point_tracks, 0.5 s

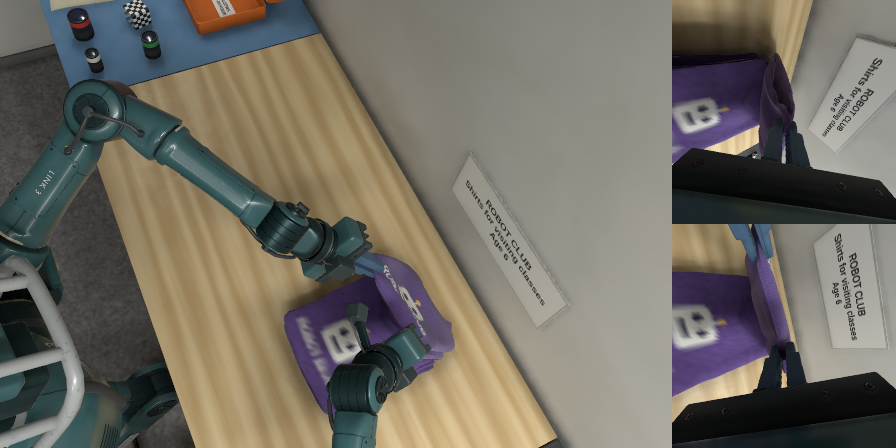R 119 181 982, 43 -16 89, 70 -56 -44, 8. L 63 73 1031, 68 33 66, 70 -56 -44, 6. Base. Camera 1134, 10 -46 -88
0: (381.8, 363.2, 0.875)
1: (402.7, 340.4, 0.988)
2: (415.9, 332.1, 0.976)
10: (323.2, 244.9, 0.952)
11: (378.3, 262.4, 1.026)
12: (366.8, 270.7, 1.037)
base: (0.000, 0.000, 0.000)

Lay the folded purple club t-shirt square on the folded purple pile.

0: (352.7, 381.8, 0.900)
1: (378.4, 356.1, 1.011)
2: (390.7, 348.2, 0.998)
10: (297.2, 264.6, 0.975)
11: (354.1, 279.3, 1.046)
12: (344.1, 286.7, 1.058)
